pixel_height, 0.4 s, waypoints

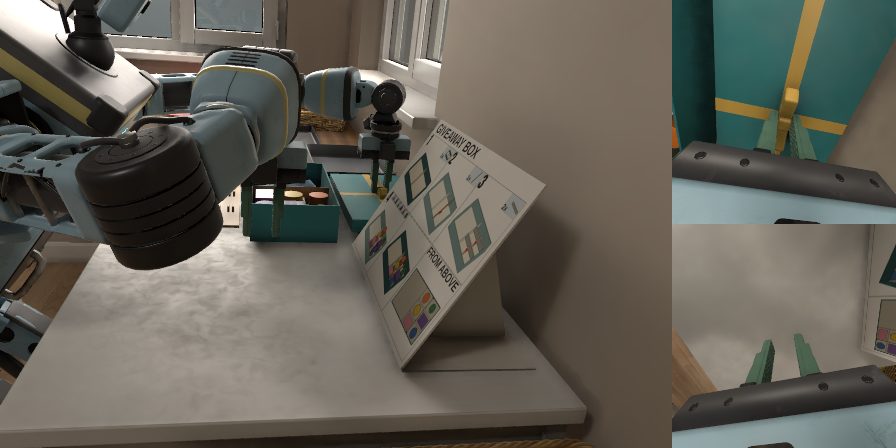R -84 294 747, -1 100 1, 99 1 14, 29. L 129 378 1261, 0 100 0, 99 0 15, 17. Base. Camera 444, 3 35 94, 100 -7 0

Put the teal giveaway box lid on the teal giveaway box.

R260226150500500500500 L376160130500500500492 B500500500
